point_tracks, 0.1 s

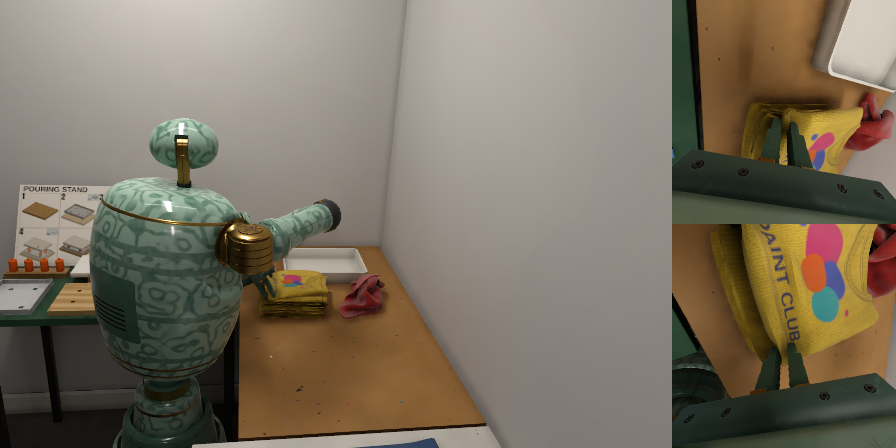R -210 224 1683, 41 83 39, 90 -44 -1, 12. L -235 173 1817, 41 84 36, 90 -44 -1, 10. Base. Camera 878, 7 -94 -34
0: (250.7, 263.5, 1.637)
1: (264.0, 296.0, 1.684)
2: (273.0, 291.6, 1.683)
10: (249.6, 244.8, 1.773)
11: (270.1, 271.8, 1.817)
12: (262.2, 275.7, 1.817)
base: (0.000, 0.000, 0.000)

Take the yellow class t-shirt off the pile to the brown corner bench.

0: (251.7, 263.7, 1.638)
1: (265.5, 295.9, 1.684)
2: (273.4, 292.1, 1.684)
10: (250.3, 245.1, 1.774)
11: (270.3, 272.1, 1.819)
12: (263.2, 275.6, 1.819)
